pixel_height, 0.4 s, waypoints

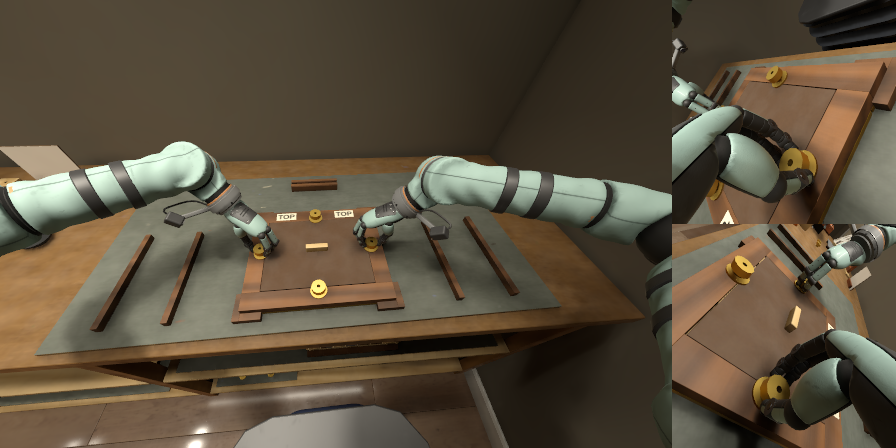R 89 408 309, 0 100 0, -99 0 11, 20, tips 12 23 104, 20 55 105, 6 55 105. L -159 409 288, 0 100 0, -95 0 30, 17, tips 19 -23 104, 21 -55 106, 3 -51 104. Base. Camera 461, 1 75 66, 100 -2 0

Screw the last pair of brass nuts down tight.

R370241053500500500485t504531487i498483494m499486494 L260248052500500500485t492469486i497519493m501510495 B500500500
